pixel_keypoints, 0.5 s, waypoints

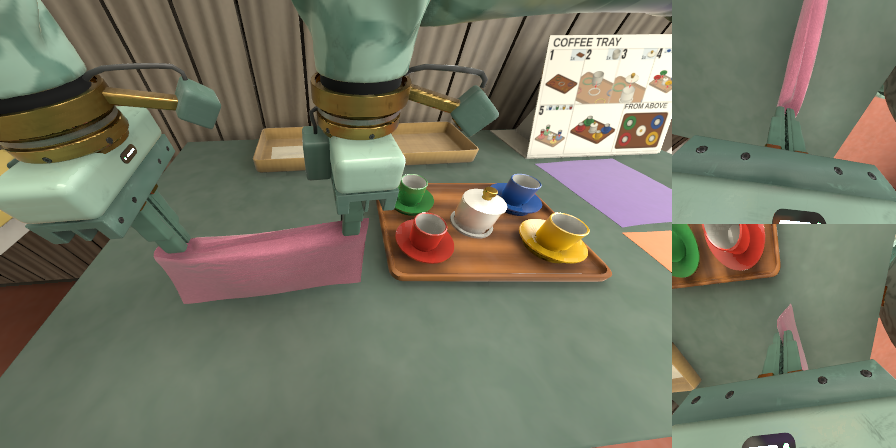R 17 -2 269, 0 66 75, 12 75 -65, 2. L -181 17 250, 0 64 77, 12 77 -63, 2. Base. Head -6 46. Camera 341, 0 -70 -72

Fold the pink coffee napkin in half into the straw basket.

R516279806510398738512417750 L321287843375428766377408754 B500500500 E500500
